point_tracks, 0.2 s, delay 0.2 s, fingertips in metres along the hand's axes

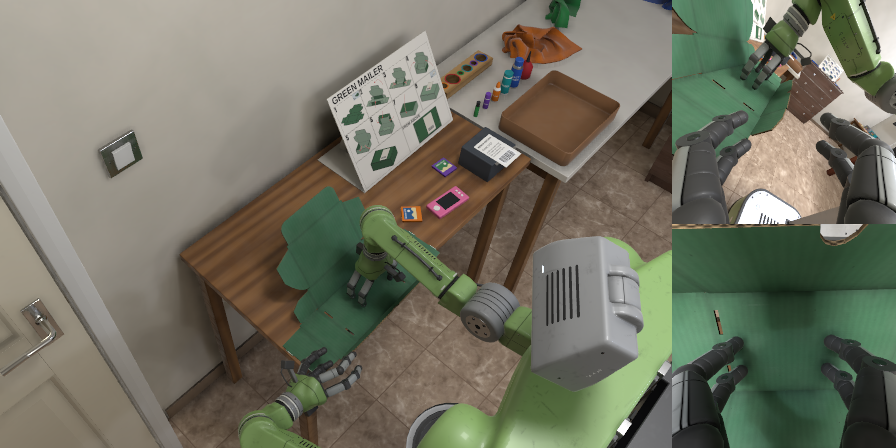R 91 157 1634, -2 61 79, -66 59 -47, 89, tips 19 -52 146, 18 53 146, -18 53 146, -18 -53 146. L 7 310 1443, 65 -46 60, 66 -5 -75, 81, tips 18 48 147, 18 -48 147, -18 -47 147, -18 48 147. Base. Camera 2182, 0 -61 -79
0: (373.5, 257.7, 1.539)
1: (383.9, 271.1, 1.660)
2: (356.7, 298.0, 1.609)
3 thumb: (0.019, -0.052, 0.146)
4 index: (0.018, 0.053, 0.146)
5 middle: (-0.018, 0.053, 0.146)
6 ring: (-0.018, -0.053, 0.146)
10: (301.9, 393.1, 1.370)
11: (353.3, 362.7, 1.405)
12: (323.7, 357.6, 1.481)
13 thumb: (0.018, 0.048, 0.147)
14 index: (0.018, -0.048, 0.147)
15 middle: (-0.018, -0.047, 0.147)
16 ring: (-0.018, 0.048, 0.147)
base: (0.000, 0.000, 0.000)

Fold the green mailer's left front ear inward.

0: (373.1, 260.8, 1.549)
1: (384.0, 274.0, 1.669)
2: (356.8, 301.1, 1.618)
4 index: (0.018, 0.053, 0.147)
5 middle: (-0.018, 0.053, 0.147)
6 ring: (-0.018, -0.053, 0.147)
10: (293.0, 386.8, 1.372)
11: (344.2, 360.9, 1.424)
12: (309.5, 348.3, 1.483)
